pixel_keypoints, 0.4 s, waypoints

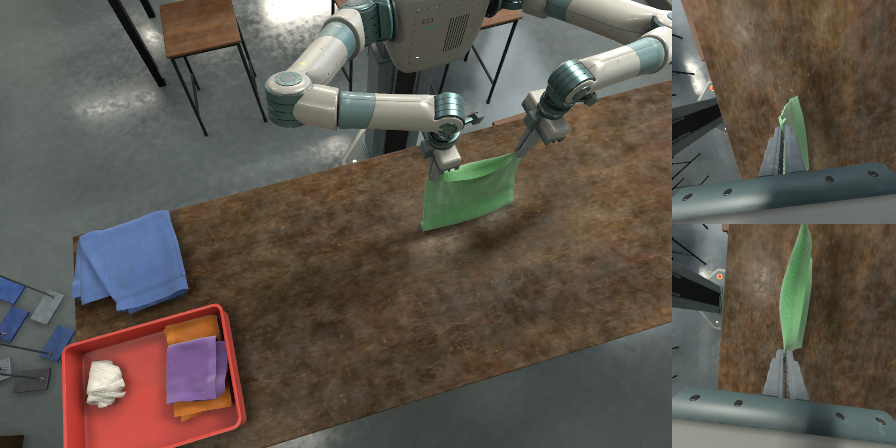R 260 -132 1149, 10 38 92, 27 88 -39, 4. L 498 -198 1168, -3 42 91, 27 87 -40, 4. Base. Camera 1238, -4 -40 -91

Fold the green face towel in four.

R595387544589417538591425541 L692348544675392541672385538 B500500500
